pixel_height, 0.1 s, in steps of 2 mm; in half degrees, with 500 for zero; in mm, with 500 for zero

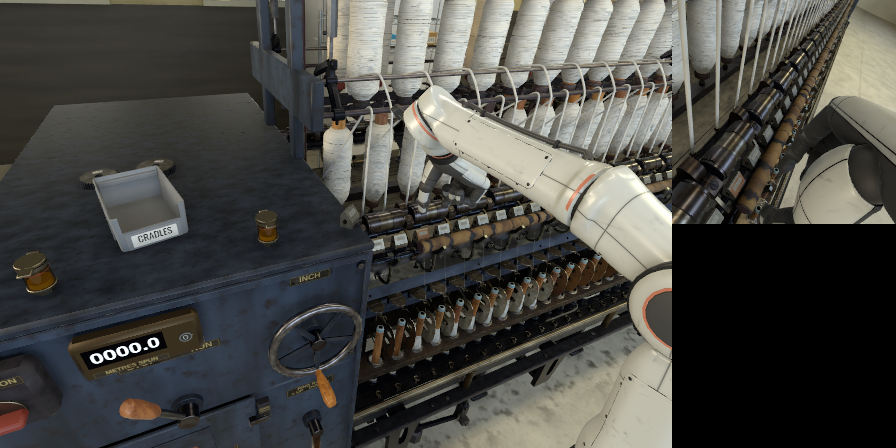R 251 427 737, -12 97 22, 89 1 45, 26, tips 22 33 176, 22 100 178, 9 62 106, -14 57 94, -30 55 84. Camera 1692, 2 55 83, 100 -4 0

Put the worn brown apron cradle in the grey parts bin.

R433211616501506500499t500500500i500500500m500500500r500500500l501500500
